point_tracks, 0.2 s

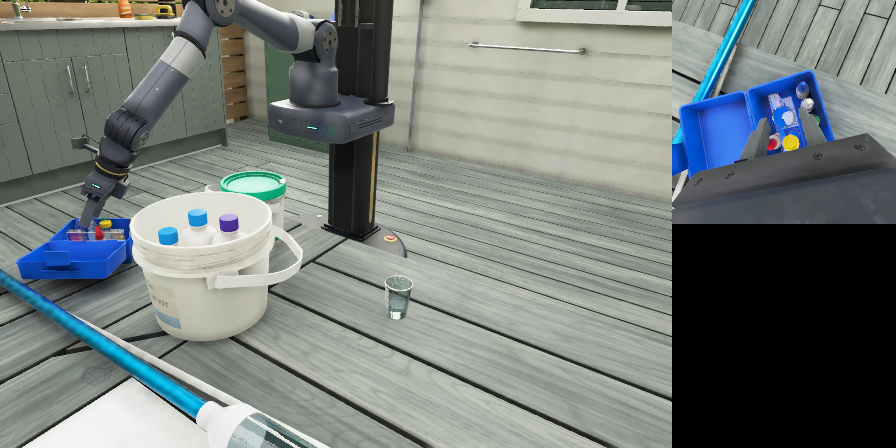R -539 -17 1032, -52 78 34, -5 -43 90, 43. Camera 527, 2 -90 -43
0: (108.7, 170.5, 0.990)
1: (83.2, 221.5, 1.003)
2: (95.3, 209.6, 1.060)

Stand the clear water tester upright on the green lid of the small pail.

0: (106.3, 175.8, 0.995)
1: (80.9, 226.5, 1.008)
2: (93.1, 214.4, 1.065)
